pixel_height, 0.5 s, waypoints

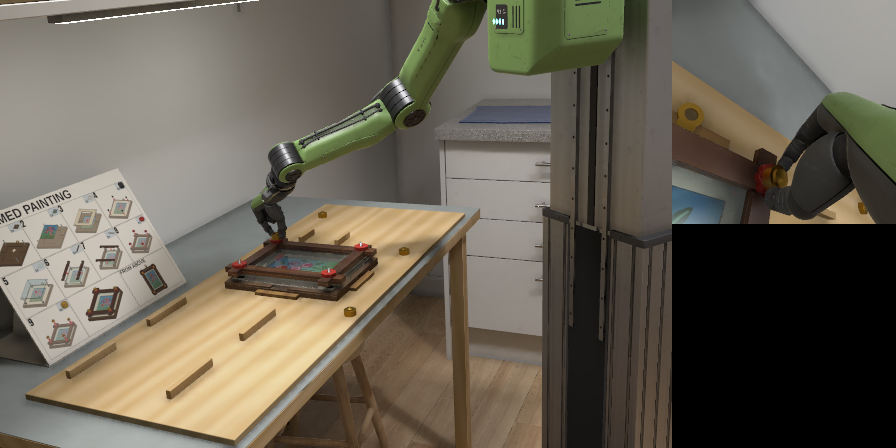R -182 568 1767, 20 95 23, -75 0 66, 9, tips 15 30 125, 15 64 126, 6 43 73, -10 41 65. Base. Camera 648, -2 30 95, 100 7 0

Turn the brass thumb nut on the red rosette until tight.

R275232079498515502491t502520493i504478492m500500494r500500494 B500500500
